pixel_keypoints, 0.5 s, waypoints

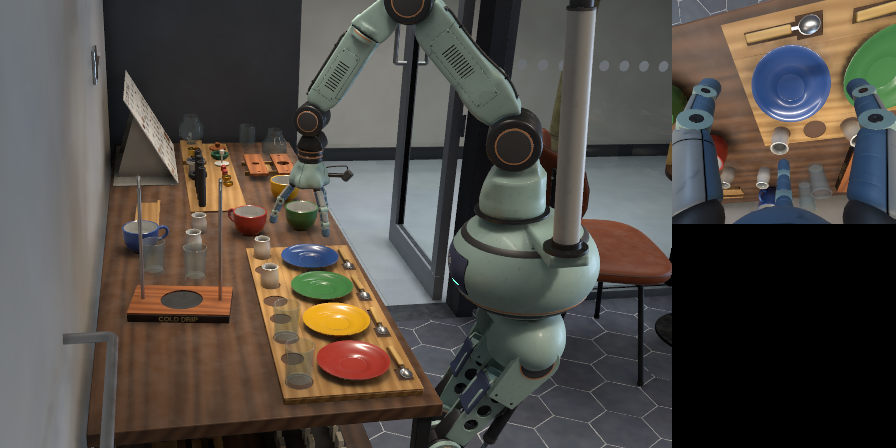R -68 -11 1949, -5 92 38, -47 32 -82, 142, tips 0 -83 147, 71 41 146, -71 41 147. Base. Camera 834, 5 -93 -37

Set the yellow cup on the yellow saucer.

R473421501487477500454508500t500500500i500500500m500500500 B511417499
